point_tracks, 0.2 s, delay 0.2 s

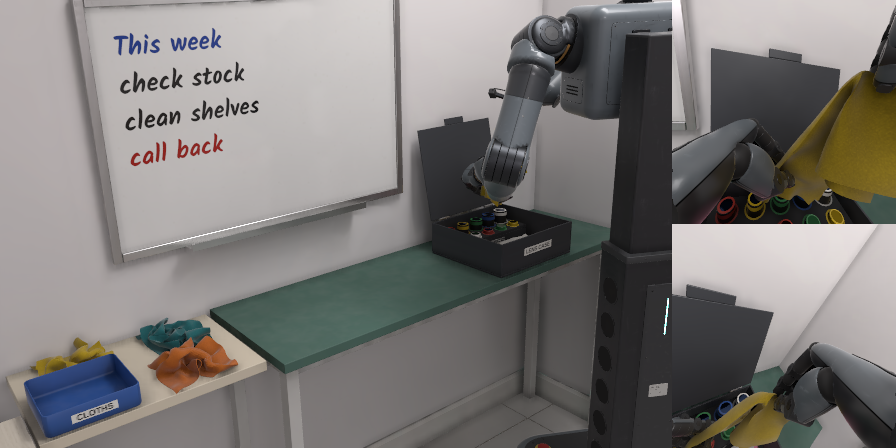R 526 -256 1988, -4 88 47, 34 -43 84, 0, tips 16 37 123, 24 52 125, 6 50 126, -13 48 121. L 453 -117 2026, 49 45 74, 65 38 -66, 0, tips 16 -37 124, 24 -51 125, 6 -51 126, -13 -48 121. Base. Camera 740, -5 -95 -30
0: (519.6, 97.4, 1.931)
1: (512.2, 137.8, 1.979)
2: (513.0, 135.6, 1.996)
3: (0.016, 0.037, 0.123)
4: (0.024, 0.052, 0.125)
5: (0.006, 0.050, 0.126)
6: (-0.013, 0.048, 0.121)
10: (471.5, 163.9, 1.936)
11: (487.7, 185.5, 2.019)
12: (482.5, 183.3, 2.032)
13: (0.016, -0.037, 0.124)
14: (0.024, -0.051, 0.125)
15: (0.006, -0.051, 0.126)
16: (-0.013, -0.048, 0.121)
base: (0.000, 0.000, 0.000)

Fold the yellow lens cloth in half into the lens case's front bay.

0: (515.7, 98.5, 1.930)
1: (509.9, 139.6, 1.971)
2: (508.7, 137.5, 1.989)
3: (0.022, 0.072, 0.105)
4: (0.022, 0.030, 0.114)
5: (0.006, 0.037, 0.118)
10: (464.7, 162.5, 1.913)
11: (481.1, 185.6, 1.994)
12: (475.9, 183.3, 2.007)
13: (0.022, -0.075, 0.104)
14: (0.022, -0.027, 0.113)
15: (0.006, -0.038, 0.118)
